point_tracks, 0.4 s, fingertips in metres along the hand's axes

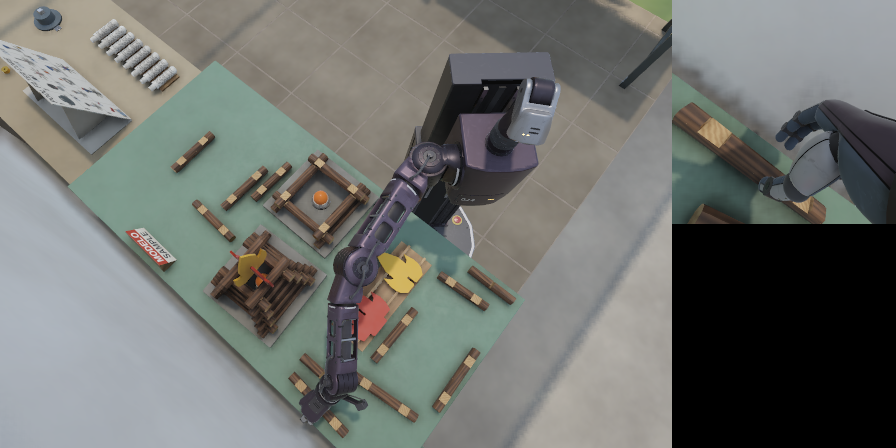R -47 487 1063, 0 31 95, -70 68 -22, 40, tips 13 13 104, 20 66 106, 5 66 105, -8 34 55, -18 33 50. Base. Camera 1225, 0 -31 -95
0: (315.2, 412.4, 0.949)
1: (325.2, 397.2, 1.070)
2: (309.1, 414.8, 1.056)
3 thumb: (0.013, 0.013, 0.104)
4 index: (0.020, 0.066, 0.106)
5 middle: (0.005, 0.066, 0.105)
6 ring: (-0.008, 0.034, 0.055)
7 little: (-0.018, 0.033, 0.050)
base: (0.000, 0.000, 0.000)

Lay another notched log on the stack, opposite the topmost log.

0: (315.0, 412.0, 0.953)
1: (324.9, 397.1, 1.074)
2: (309.1, 414.3, 1.061)
3 thumb: (0.013, 0.015, 0.104)
4 index: (0.020, 0.065, 0.106)
5 middle: (0.005, 0.065, 0.105)
